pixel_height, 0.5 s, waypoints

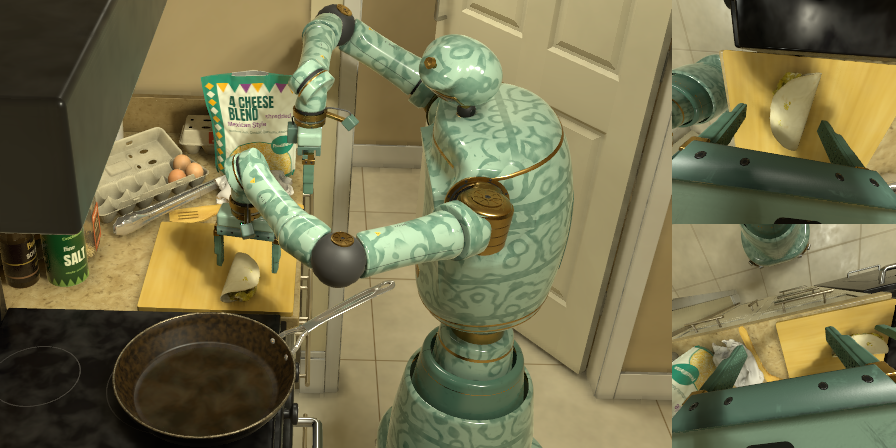R -13 1015 1690, 0 100 0, 1 0 -100, 110. L -126 1110 1498, -1 100 0, -99 -1 15, 100. Camera 1171, 2 56 83, 100 -4 0

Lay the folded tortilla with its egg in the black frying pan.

L242275026501497501500
